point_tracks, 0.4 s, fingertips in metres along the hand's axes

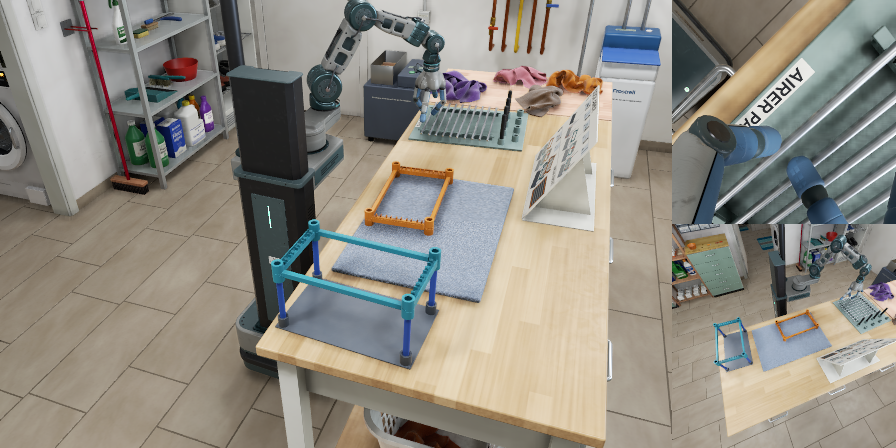R 354 -431 2248, 4 84 55, 95 15 -29, 14, tips 0 -16 158, 124 0 138, 0 17 157, -124 0 138. Base. Camera 1812, -4 -84 -55
0: (429.6, 79.0, 2.183)
1: (423.6, 109.2, 2.253)
2: (432.4, 110.0, 2.244)
3 thumb: (0.000, -0.016, 0.158)
4 index: (0.124, 0.000, 0.138)
5 middle: (0.000, 0.017, 0.157)
6 ring: (-0.124, 0.000, 0.138)
base: (0.000, 0.000, 0.000)

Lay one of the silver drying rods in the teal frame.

0: (429.1, 84.3, 2.195)
1: (423.2, 114.1, 2.266)
2: (432.0, 114.9, 2.256)
5 middle: (0.000, 0.017, 0.158)
